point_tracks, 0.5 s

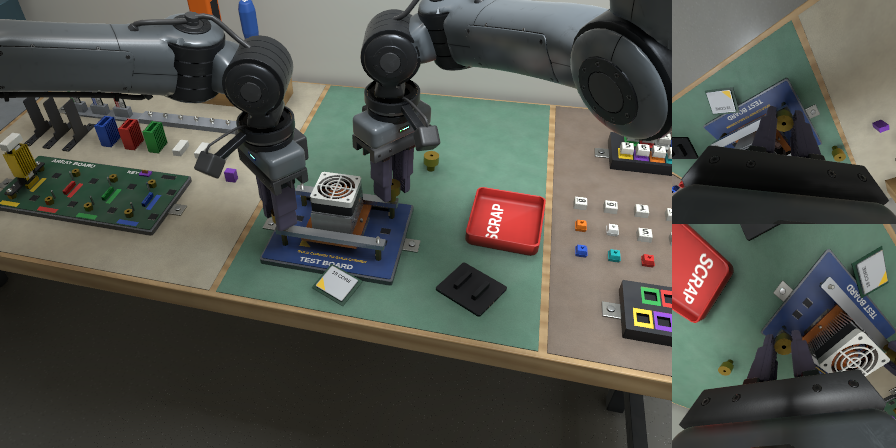R 79 -54 854, 6 74 67, -82 41 -39, 23. L -77 -15 825, 5 74 67, -56 -54 63, 23. Base. Camera 608, -6 -74 -67
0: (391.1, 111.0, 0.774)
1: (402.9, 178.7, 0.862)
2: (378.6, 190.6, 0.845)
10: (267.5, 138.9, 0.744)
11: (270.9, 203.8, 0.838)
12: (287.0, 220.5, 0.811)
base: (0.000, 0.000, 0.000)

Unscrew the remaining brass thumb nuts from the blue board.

0: (390.0, 111.0, 0.774)
1: (388.9, 180.0, 0.862)
2: (391.5, 188.8, 0.847)
10: (267.3, 138.8, 0.744)
11: (272.0, 212.6, 0.825)
12: (286.9, 210.8, 0.825)
